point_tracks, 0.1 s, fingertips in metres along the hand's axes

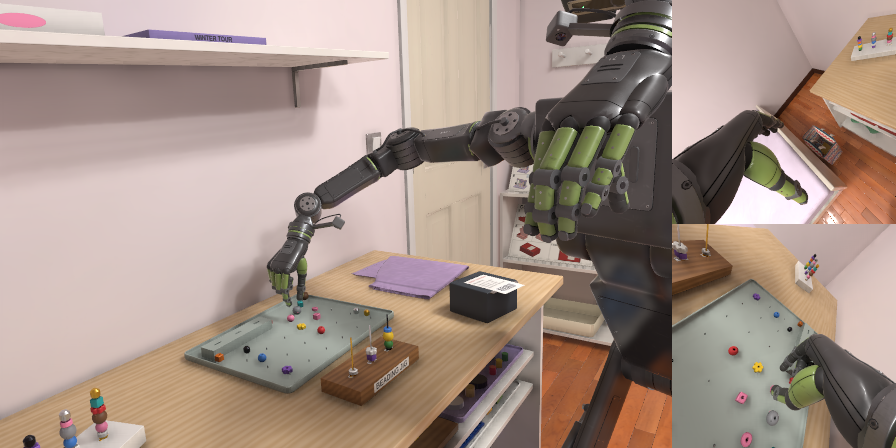R -99 176 1241, 8 97 22, -55 22 -80, 14, tips 15 26 125, 15 66 126, 6 44 74, -10 40 66, -21 39 59. L 219 -11 468, 7 97 22, 84 -18 51, 96, tips 15 12 123, 21 -106 124, 4 -106 125, -13 -107 122, -28 -104 102. Base. Camera 511, -7 -97 -22
0: (288.2, 248.4, 1.215)
1: (297.4, 294.8, 1.255)
2: (288.6, 299.6, 1.228)
3 thumb: (0.015, 0.026, 0.125)
4 index: (0.015, 0.066, 0.126)
5 middle: (0.006, 0.044, 0.074)
6 ring: (-0.010, 0.040, 0.066)
7 little: (-0.021, 0.039, 0.059)
10: (585.1, 71.0, 0.442)
11: (617.6, 200.2, 0.498)
12: (538.5, 221.8, 0.439)
13 thumb: (0.015, 0.012, 0.123)
14 index: (0.021, -0.106, 0.124)
15 middle: (0.004, -0.106, 0.125)
16 ring: (-0.013, -0.107, 0.122)
17 little: (-0.028, -0.104, 0.102)
base: (0.000, 0.000, 0.000)

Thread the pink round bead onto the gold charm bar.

0: (284.2, 251.7, 1.229)
1: (293.9, 297.6, 1.268)
2: (283.6, 302.1, 1.243)
3 thumb: (0.015, 0.027, 0.125)
4 index: (0.015, 0.067, 0.126)
10: (585.6, 71.0, 0.442)
11: (617.9, 200.3, 0.498)
12: (538.7, 221.8, 0.439)
